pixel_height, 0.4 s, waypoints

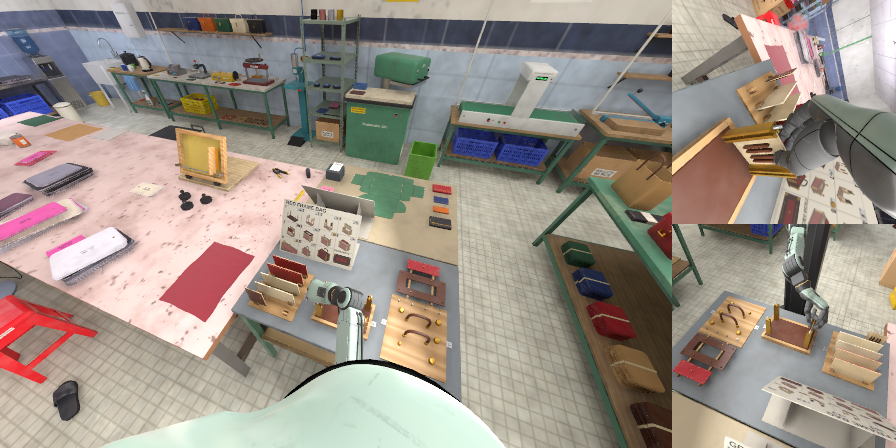R -60 883 448, 7 87 49, -97 -5 22, 6, tips 20 44 148, 31 71 149, 9 69 150, -13 52 67. Base. Head 23 46. Camera 1009, 0 72 70, 100 0 0

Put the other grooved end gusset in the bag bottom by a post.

R321293128500500500509t500494501i500503500m500505500r500499506 B500500500
